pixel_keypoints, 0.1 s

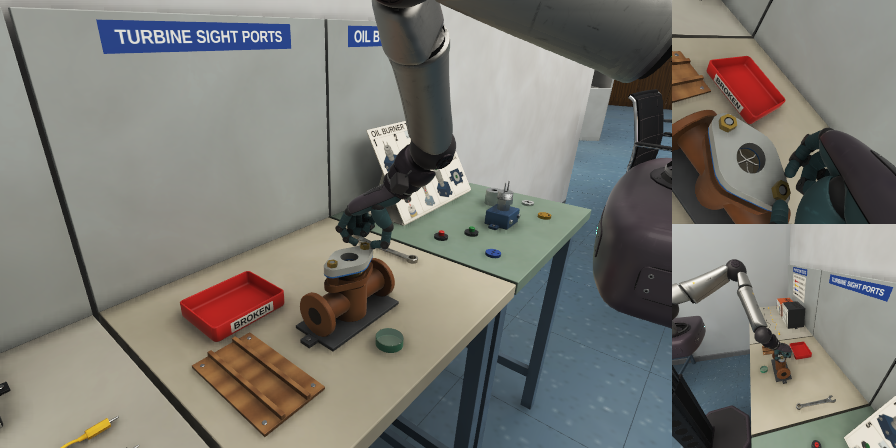R 56 47 817, 1 92 40, -92 -15 37, 14, tips 17 27 106, 17 67 108, 6 44 74, -10 40 66, -22 39 59. Base. Camera 505, -1 -92 -40

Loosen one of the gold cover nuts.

R529448497534541485523529509t500500500i500500500m500500499r500500500l500500500 B500500500
